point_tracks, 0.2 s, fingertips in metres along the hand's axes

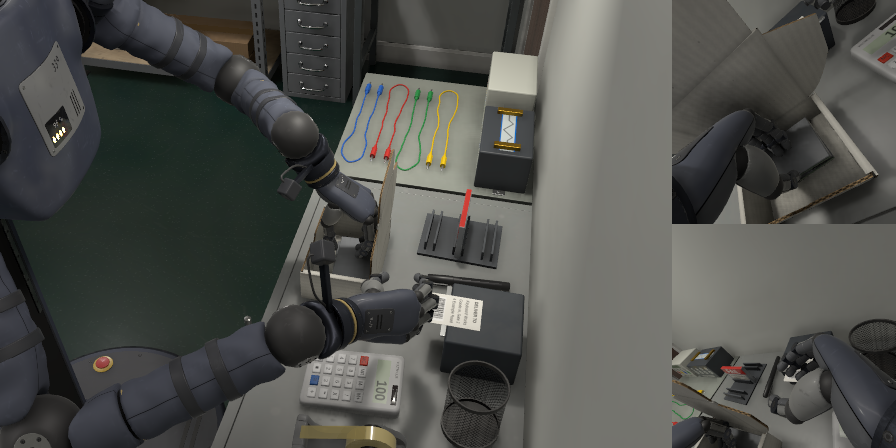R 92 81 1007, 19 -28 94, 98 14 -16, 34, tips 15 23 124, 21 71 125, 4 71 126, -12 72 122, -27 74 109. L 20 39 1195, -8 75 66, -97 -20 11, 28, tips 15 -23 124, 21 -68 125, 4 -66 126, -13 -68 122, -28 -67 109. Camera 883, 0 -74 -67
0: (389.7, 313.0, 0.894)
1: (381.2, 276.7, 1.011)
2: (418.6, 282.6, 1.003)
3 thumb: (0.015, 0.023, 0.124)
4 index: (0.021, 0.071, 0.125)
5 middle: (0.004, 0.071, 0.126)
6 ring: (-0.012, 0.072, 0.122)
7 little: (-0.027, 0.074, 0.109)
10: (353.7, 190.7, 1.116)
11: (332.8, 243.1, 1.197)
12: (360.8, 248.9, 1.192)
13 thumb: (0.015, -0.023, 0.124)
14 index: (0.021, -0.068, 0.125)
15 middle: (0.004, -0.066, 0.126)
16 ring: (-0.013, -0.068, 0.122)
17 little: (-0.028, -0.067, 0.109)

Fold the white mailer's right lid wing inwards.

0: (389.5, 312.7, 0.900)
1: (380.8, 276.7, 1.017)
2: (418.4, 282.6, 1.009)
3 thumb: (0.015, 0.022, 0.124)
4 index: (0.021, 0.071, 0.126)
5 middle: (0.004, 0.072, 0.126)
10: (358.7, 192.3, 1.118)
11: (336.2, 244.2, 1.198)
12: (359.3, 249.9, 1.195)
13 thumb: (0.015, -0.027, 0.124)
14 index: (0.021, -0.063, 0.125)
15 middle: (0.004, -0.060, 0.126)
16 ring: (-0.013, -0.063, 0.122)
17 little: (-0.028, -0.063, 0.109)
